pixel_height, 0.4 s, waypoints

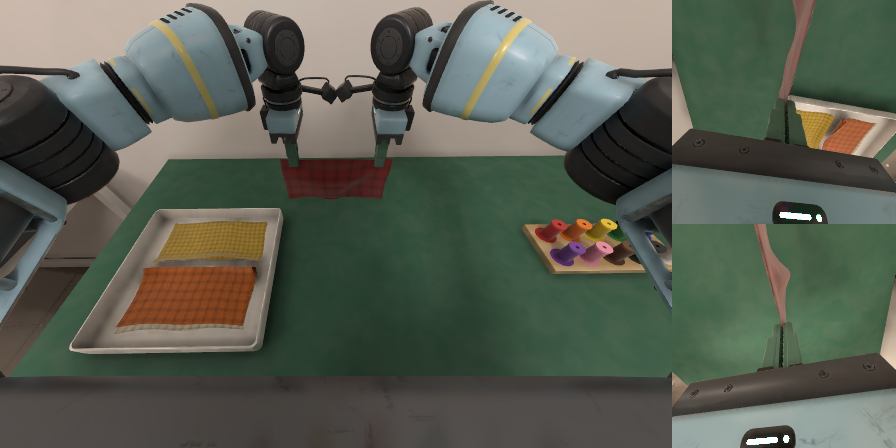R 95 303 418, -1 100 1, 2 -1 100, 2. L -95 307 424, 0 100 -1, -2 -1 -100, 2. Base. Head 0 52. Camera 481, 0 79 62, 100 0 0

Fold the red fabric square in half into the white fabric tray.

R378159179500500500499 L293159174500500500501 B493544501
